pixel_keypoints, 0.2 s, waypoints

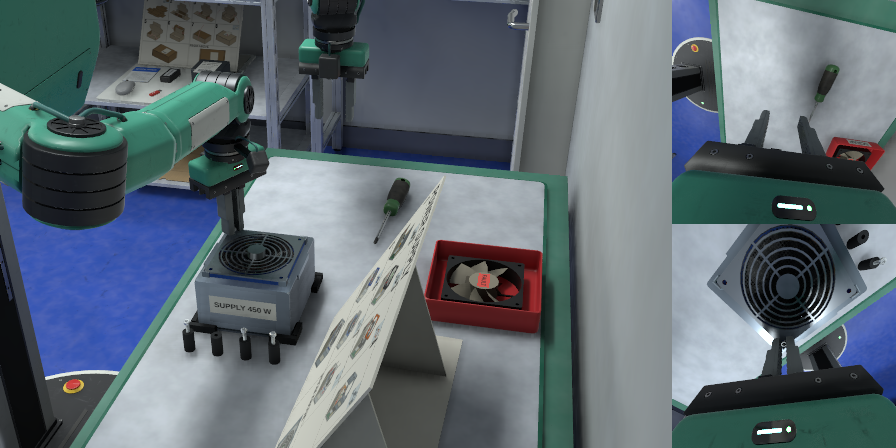R -159 0 1318, 1 86 51, -69 38 -62, 8. L -3 -193 1478, 0 86 51, 98 11 -19, 42. Base. Camera 795, 0 -86 -52

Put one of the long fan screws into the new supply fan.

R392395500404497495392502504 L497232500515334500480330500 B500500500
